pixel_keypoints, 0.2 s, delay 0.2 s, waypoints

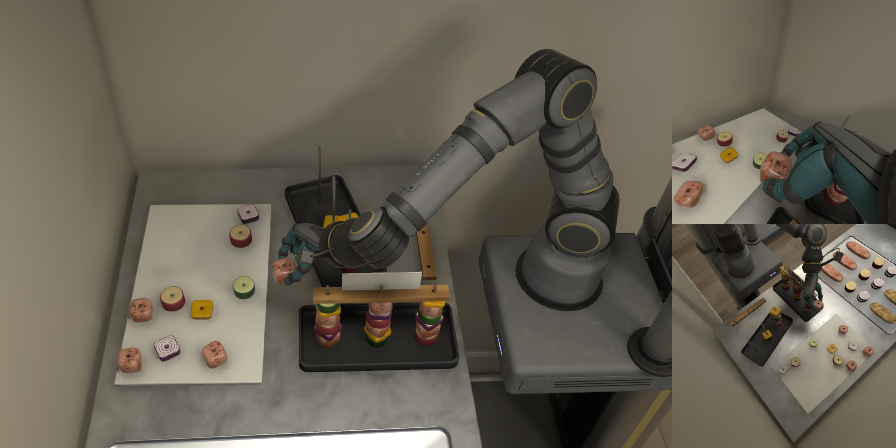R -76 68 1134, -49 68 55, -27 -72 64, 17, tips 13 18 104, 14 59 105, 5 37 54. Base. Camera 1055, 1 -66 -75

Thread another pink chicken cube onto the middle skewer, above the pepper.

R508415545481514539473501528t501514497i501487497m500501500 B500500500
